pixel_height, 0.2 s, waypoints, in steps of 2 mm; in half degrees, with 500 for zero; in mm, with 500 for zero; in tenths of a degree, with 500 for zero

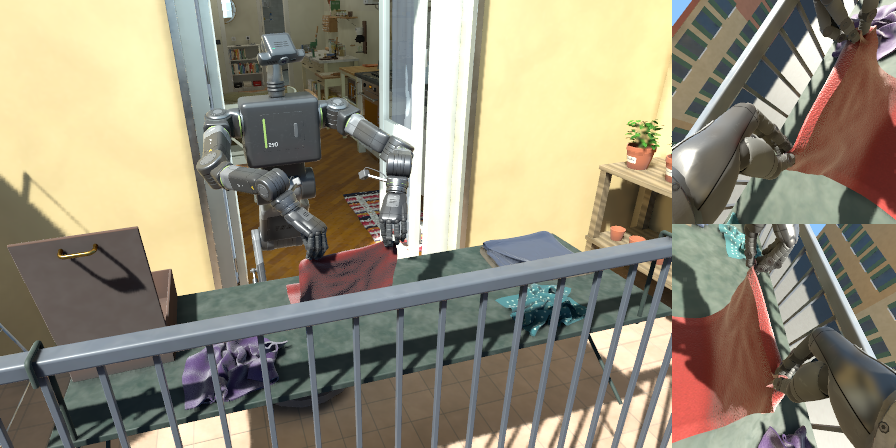R -87 625 1169, 0 100 -1, 91 0 -40, 2, tips 13 38 125, 17 53 126, 4 56 125, -12 46 120, -28 49 109. L 123 625 1223, 0 100 0, 27 0 96, 0, tips 14 -38 125, 18 -53 126, 4 -52 126, -12 -47 122, -27 -49 109. Base. Camera 1623, -2 42 91, 100 4 0

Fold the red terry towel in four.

R314253498500500500498t504526489i503484493m501494497r500500500l500500500 L387241498500500500500t504474489i501515494m500507497r500500500l499500500 B534499500
